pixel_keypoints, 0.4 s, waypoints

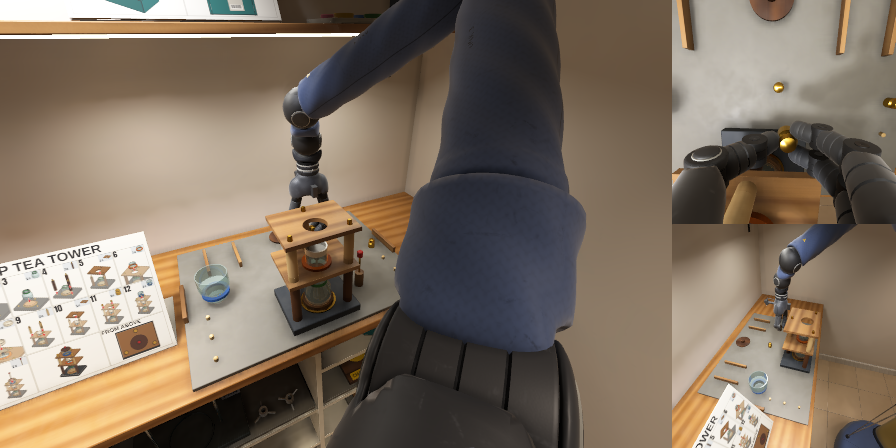R -76 9 914, -1 84 54, 90 -23 36, 10, tips 0 -16 175, 15 16 177, -15 16 177. Base. Head -62 32. Camera 1483, 0 -85 -53

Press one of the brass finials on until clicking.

R466370353465440362471437364t500522489i500484493m500482492 B500500500 E501500
